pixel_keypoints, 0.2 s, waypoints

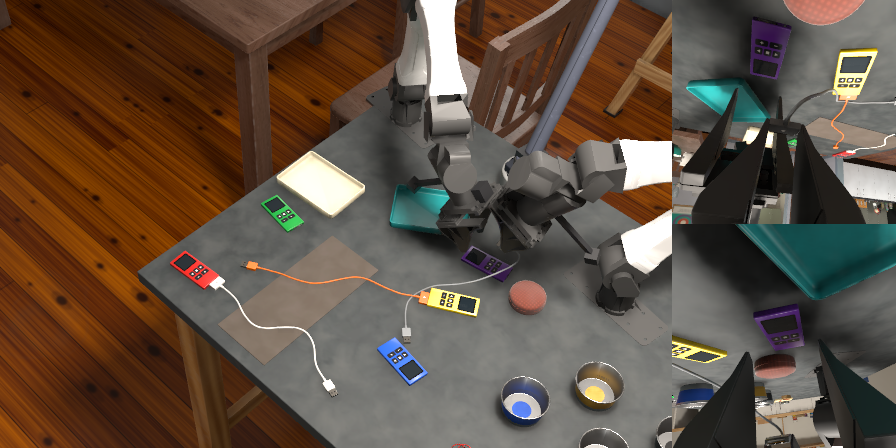R 247 25 1767, 48 79 38, 58 -61 54, 56. L 304 34 1668, -51 28 81, -55 61 -56, 25. Camera 1392, 2 -66 -75

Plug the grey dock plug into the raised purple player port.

R604440499621537499642501499 L719499500667537502677518499
